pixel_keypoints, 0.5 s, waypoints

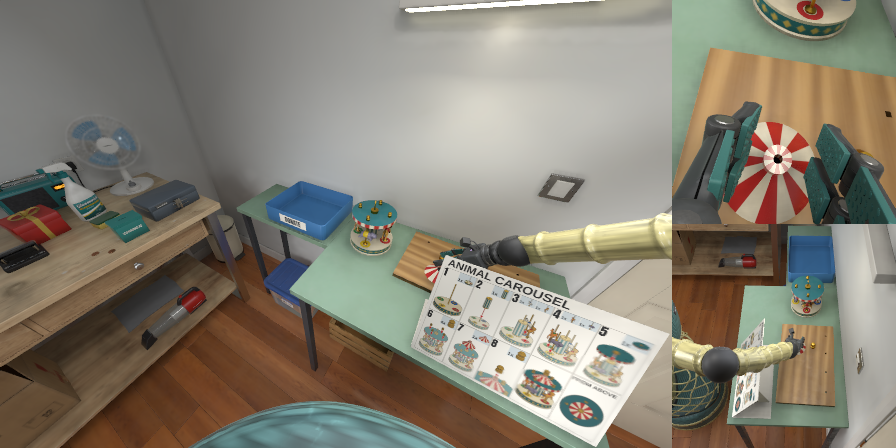R 399 140 826, -48 28 83, 70 -45 56, 48. Camera 712, 0 -78 -62

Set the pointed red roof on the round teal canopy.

R636549511600563510608549509
